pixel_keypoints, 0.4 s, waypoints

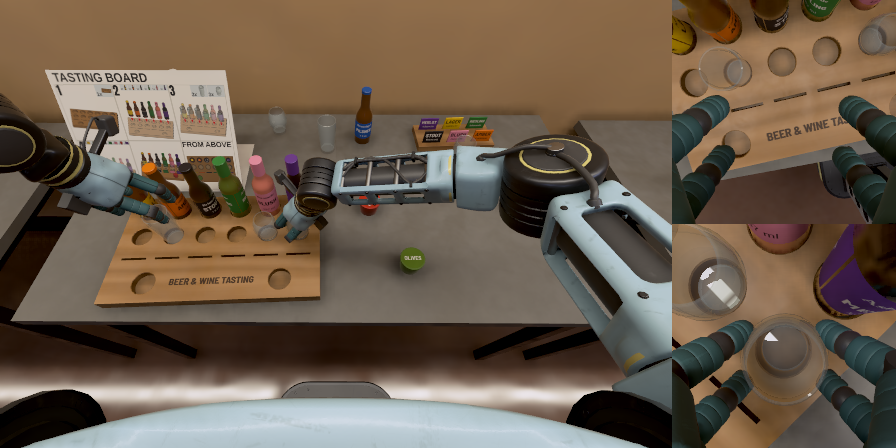R -89 -4 683, -28 28 92, 68 -61 39, 35, tips 19 -25 131, 19 26 131, -19 29 131, -19 -28 131. L -329 -34 501, 6 27 96, 98 17 -11, 66, tips 19 41 131, 19 -41 131, -19 -41 131, -19 41 131. Base. Head 0 57. Camera 1469, 0 -54 -84

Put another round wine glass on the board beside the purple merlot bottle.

R473443412450490421474463432t500489500i500511500m500511500r500489500 L224395422322457439271444442t500500500i500500500m500500500r500500500 B500500500 E500500
